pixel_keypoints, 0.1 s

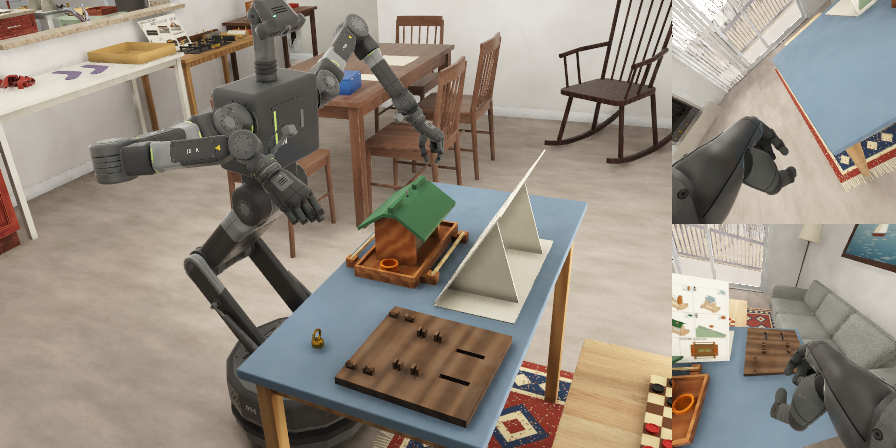R -46 -10 1406, 45 72 53, 52 27 -81, 11, tips 18 29 107, 18 65 108, 7 44 74, -10 40 66, -21 39 60. L 338 -229 2215, 7 89 44, -89 -14 44, 10, tips 15 -29 124, 15 -64 125, 6 -43 74, -10 -40 66, -21 -39 60. Base. Camera 860, -8 -89 -44

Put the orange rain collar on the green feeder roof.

R453431500474489502482496498t500500500i500500501m500500500r500500500l500500500 L594353500591401499596402501t500500500i500501500m500500499r500500500l500500500 B494440481
